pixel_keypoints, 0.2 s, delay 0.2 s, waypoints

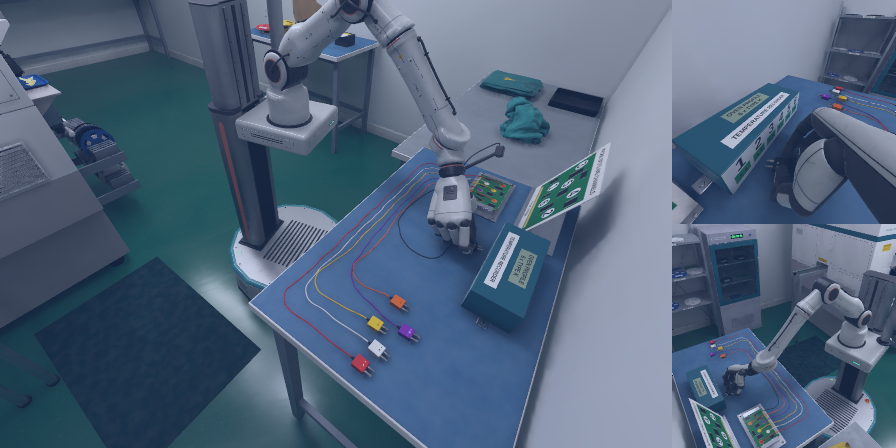R 363 59 824, 42 78 46, -45 62 -65, 7, tips 25 45 155, 25 85 157, 9 61 93, -14 58 83, -30 58 75. Base. Camera 615, 3 -71 -70

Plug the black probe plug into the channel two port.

R624470520634525502632531511t500508497i501492496m500502497r499502497l500501498 B501500500
